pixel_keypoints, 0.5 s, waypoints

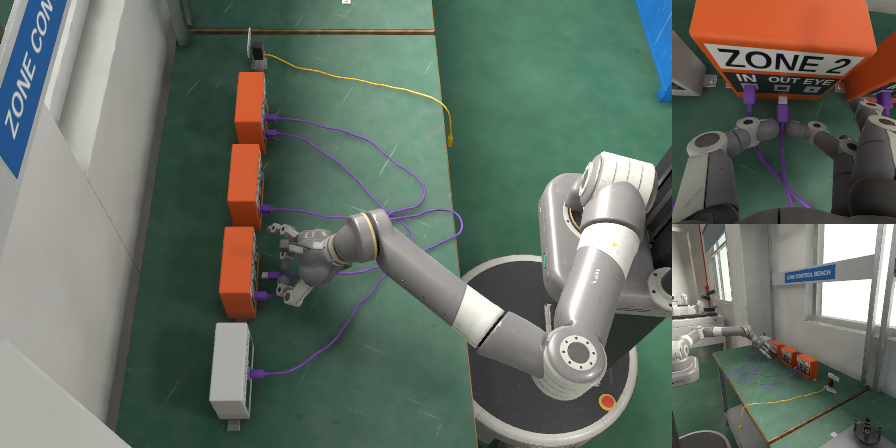R -113 105 1426, -63 30 71, 4 -91 42, 8, tips 0 -18 159, 30 95 176, 0 13 161, -30 95 176. Camera 2192, 1 -50 -87

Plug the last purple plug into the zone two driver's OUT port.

R474547503439581501440567500t500517488i500500500m500474482r500500499
